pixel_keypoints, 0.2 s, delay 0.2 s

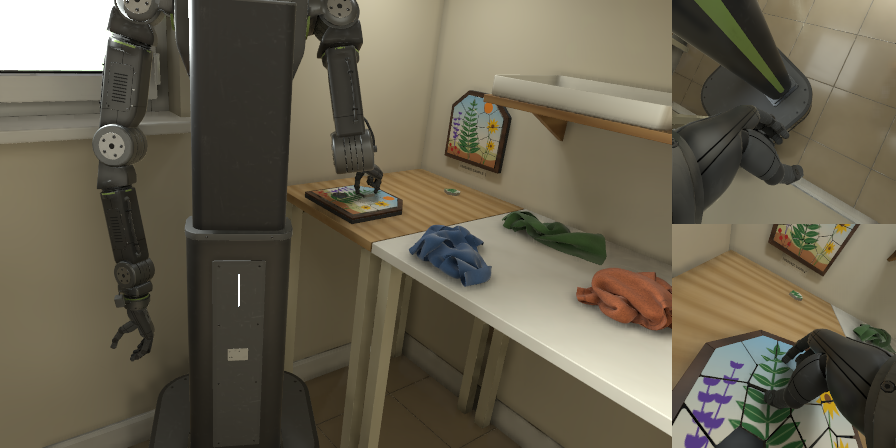R 93 -101 1640, -14 83 54, 95 -4 30, 29, tips 13 11 105, 12 68 106, 6 38 53, -8 35 47, -18 35 43. L -508 305 1313, -64 76 10, -75 -58 -32, 40, tips 13 -13 104, 18 -66 105, 3 -66 106, -10 -66 102, -23 -68 92. Base. Camera 1335, 8 -93 -37

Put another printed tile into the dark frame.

R540387499524441499542440500t500498500i500501500m500499503r500500501l500499502 L319631500280678501299695499t500500500r500500500l500501500 B500500500
